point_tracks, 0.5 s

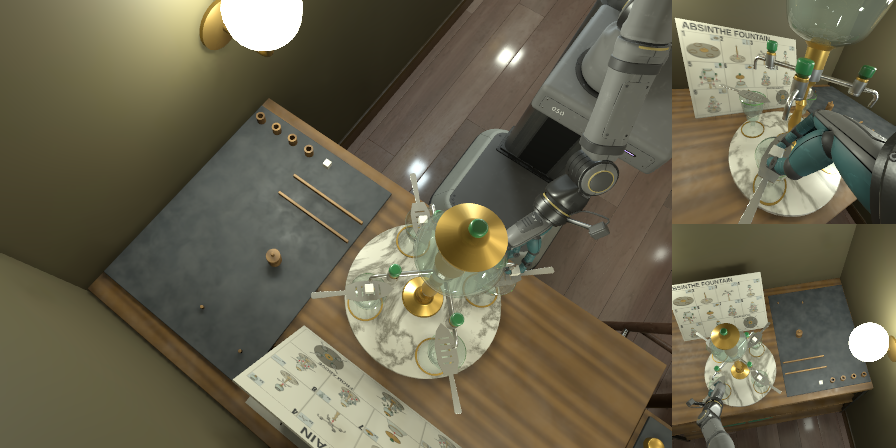R 330 82 896, 7 80 60, -99 11 -3, 5, tips 14 25 104, 13 50 105, 6 37 55. Base. Camera 1044, 0 -34 -94
0: (523.4, 215.1, 0.824)
1: (519.5, 266.5, 0.896)
2: (506.0, 268.0, 0.896)
3: (0.014, 0.025, 0.104)
4: (0.013, 0.050, 0.105)
5: (0.006, 0.037, 0.055)
base: (0.000, 0.000, 0.000)

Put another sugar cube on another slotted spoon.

0: (508.7, 219.7, 0.835)
1: (504.3, 269.9, 0.908)
2: (493.9, 271.2, 0.907)
3: (0.014, 0.032, 0.102)
4: (0.014, 0.043, 0.103)
5: (0.006, 0.037, 0.054)
